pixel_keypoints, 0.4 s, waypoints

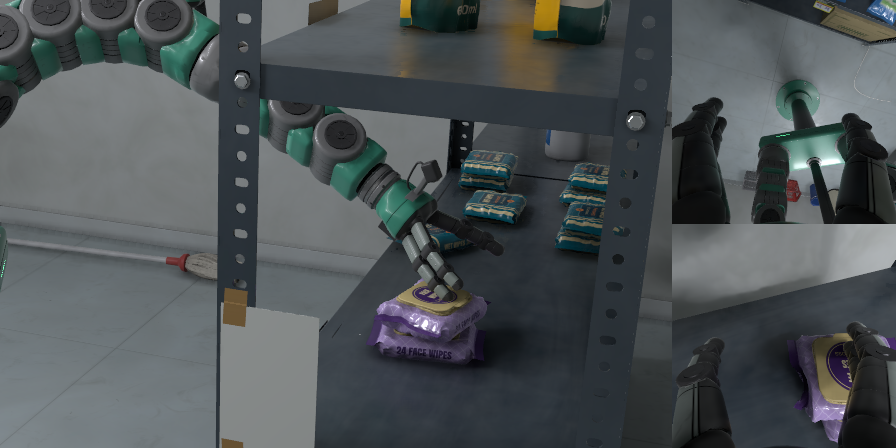R 178 55 1457, 74 65 -20, -49 31 -82, 126, tips 0 -76 144, 12 75 146, -12 76 146. L -244 -276 1858, -4 95 32, -7 32 -95, 126, tips 0 75 145, 12 -74 147, -12 -74 147. Camera 1553, 4 -95 -32

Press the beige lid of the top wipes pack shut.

R530435500620498499573551500i500501500m500500500 L353145500
